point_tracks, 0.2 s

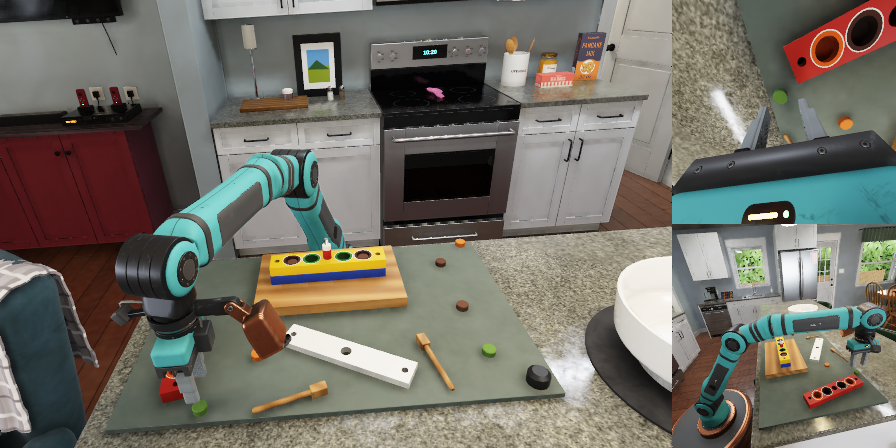R -224 252 686, 6 87 48, -5 -48 88, 40. Base. Camera 610, -5 -88 -48
0: (176.4, 324.1, 0.628)
1: (189.7, 397.3, 0.660)
2: (198.5, 366.8, 0.712)
base: (0.000, 0.000, 0.000)

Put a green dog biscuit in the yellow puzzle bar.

0: (176.1, 331.7, 0.629)
1: (189.2, 404.7, 0.661)
2: (198.1, 373.8, 0.713)
